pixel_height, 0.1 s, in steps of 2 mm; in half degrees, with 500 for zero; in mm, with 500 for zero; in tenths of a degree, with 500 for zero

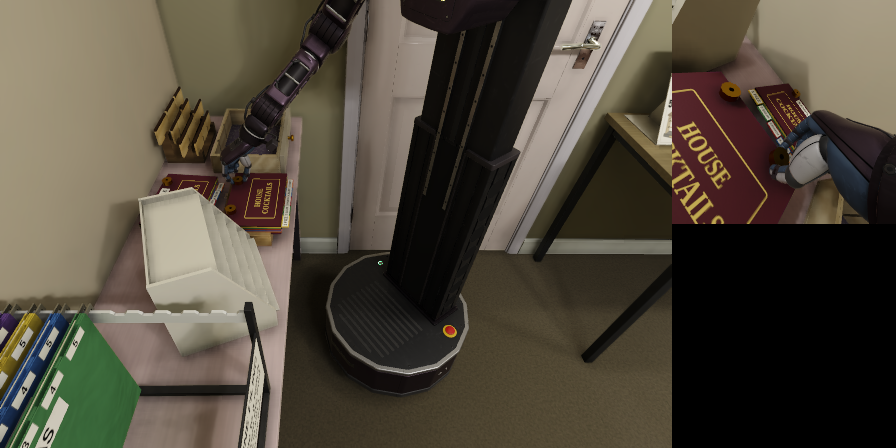R -239 651 815, 0 100 -1, -95 0 -30, 10, tips 11 24 104, 13 55 104, 5 36 60, -8 34 54, -18 33 48. Base. Camera 1466, 2 70 71, 100 -3 0

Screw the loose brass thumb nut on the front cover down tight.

R237178408501565500490t504520494i503482494m500500497r500500498l501500498 B500500500
